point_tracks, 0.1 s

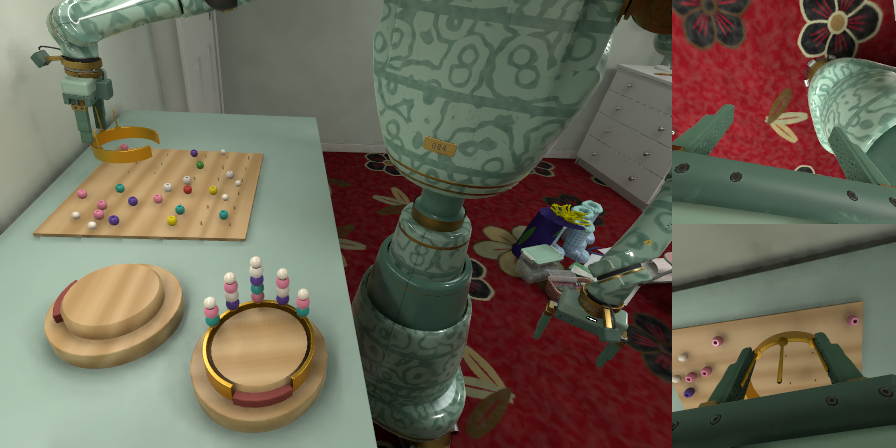R -531 -206 836, -19 81 56, -14 -59 80, 70. L 489 256 798, -7 81 58, -85 -36 40, 110. Base. Camera 1282, 8 -81 -57
0: (83.1, 72.9, 0.769)
1: (85.3, 137.3, 0.800)
2: (100.4, 121.4, 0.872)
10: (594.5, 305.3, 0.729)
11: (535.2, 330.3, 0.824)
12: (602.8, 360.2, 0.773)
base: (0.000, 0.000, 0.000)

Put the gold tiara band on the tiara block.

0: (84.4, 74.2, 0.751)
1: (90.7, 139.4, 0.786)
2: (97.9, 124.8, 0.848)
10: (594.5, 305.3, 0.729)
11: (535.2, 330.4, 0.824)
12: (602.8, 360.2, 0.773)
